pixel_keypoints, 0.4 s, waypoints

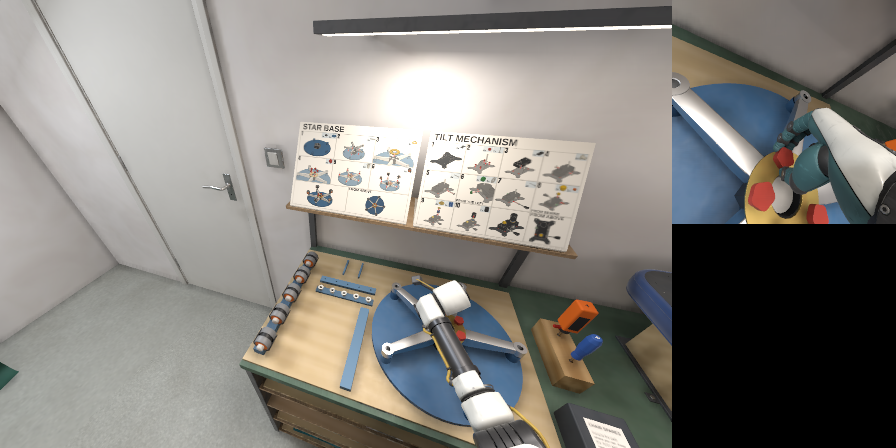R 357 298 804, -1 81 59, 65 -44 62, 14, tips 2 32 122, 24 58 125, 6 65 125, -10 41 57, -22 41 51. Base. Head -13 35. Camera 816, 0 -81 -58

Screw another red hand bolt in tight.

R614595499602636493607623501t499498499i500502499m503502500r500500500l500500500 B500500500
